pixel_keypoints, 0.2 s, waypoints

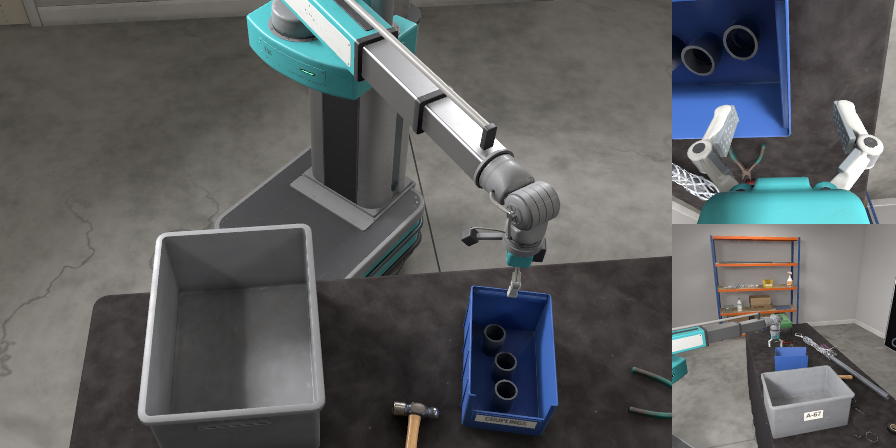R 325 100 1339, 0 67 75, 13 -74 66, 70. Camera 1237, 0 -66 -75

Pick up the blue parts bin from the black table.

R685517501673611500672550503
